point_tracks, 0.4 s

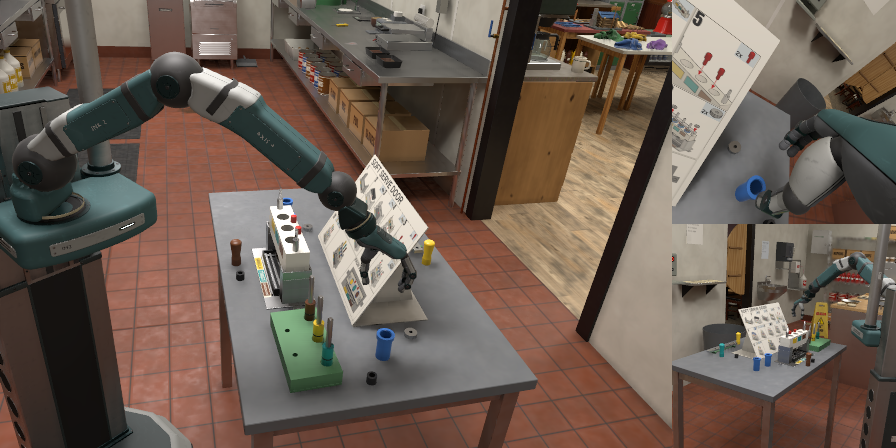R 102 122 1199, -7 87 49, 99 11 -6, 60, tips 15 10 124, 21 84 125, 4 85 125. Base. Camera 1714, 7 -87 -49
0: (389.6, 231.7, 1.140)
1: (364.1, 278.1, 1.201)
2: (401.7, 282.7, 1.196)
3: (0.015, 0.010, 0.124)
4: (0.021, 0.084, 0.125)
5: (0.004, 0.085, 0.125)
base: (0.000, 0.000, 0.000)

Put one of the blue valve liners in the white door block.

0: (391.8, 262.2, 1.149)
1: (367.1, 306.8, 1.211)
2: (404.3, 311.7, 1.204)
4: (0.021, 0.085, 0.125)
